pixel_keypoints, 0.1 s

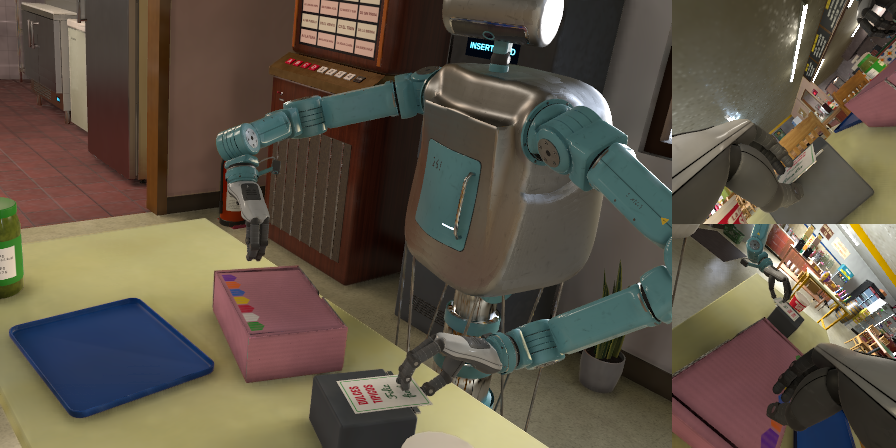R -165 55 1317, -10 94 34, 37 35 -86, 12, tips 15 33 124, 22 61 126, 4 60 125. L 120 255 1041, -74 67 0, 59 65 48, 23, tips 15 -28 124, 21 -66 125, 4 -66 126. Base. Camera 667, 10 -94 -34

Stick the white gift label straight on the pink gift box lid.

R421454500415534502419545498t500500500i500500500 L631660499581745497570728502t500496500i500503500m500506500
